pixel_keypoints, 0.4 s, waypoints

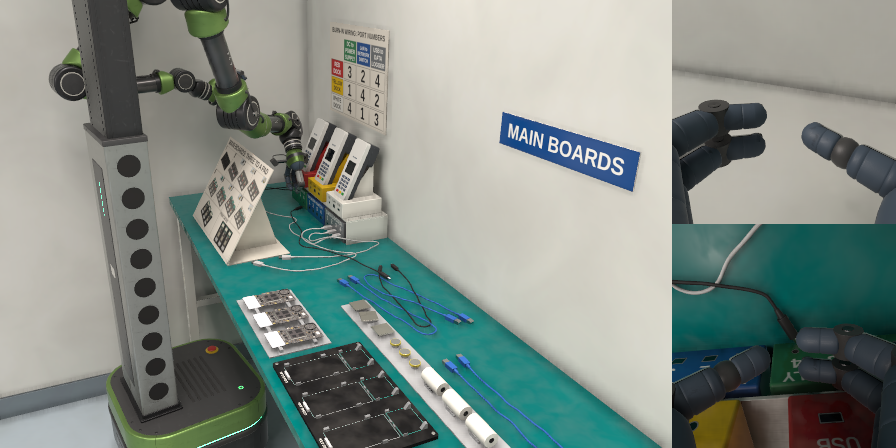R -140 -112 2100, 0 93 38, -40 -35 85, 17, tips 0 -18 130, 12 17 131, -12 17 131. L -314 -495 2115, 81 -38 44, 15 87 46, 23, tips 0 20 130, 12 -20 130, -12 -19 130. Base. Camera 1557, 0 -93 -38

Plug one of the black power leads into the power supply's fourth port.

R459407503462460501457453505t500496500i500504500m500504500 L379302499410295498409281500t500500499i500500500m500500500 B500500500
